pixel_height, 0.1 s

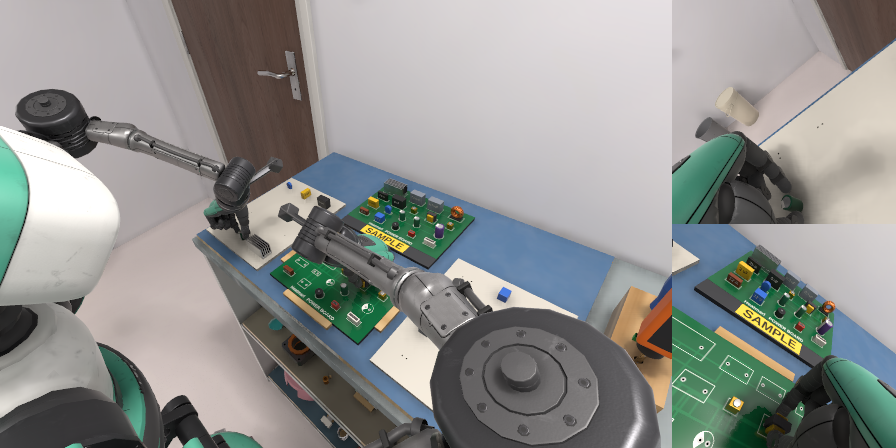R 2 506 430, -4 100 1, 73 2 68, 5, tips 15 34 124, 16 62 125, 7 45 63, -10 43 56, -22 42 51. L -280 508 600, 0 100 0, 72 0 -69, 10, tips 15 -29 124, 16 -64 125, 7 -43 74, -10 -40 66, -22 -39 59. Base. Camera 551, -6 64 76, 100 10 0

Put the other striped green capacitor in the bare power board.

R362278042500500500495t501513496i502488496m500500500r500500500l500500500 L240231043500500500496t500495499i500505499m500500499r500500499l501500499 B500500500
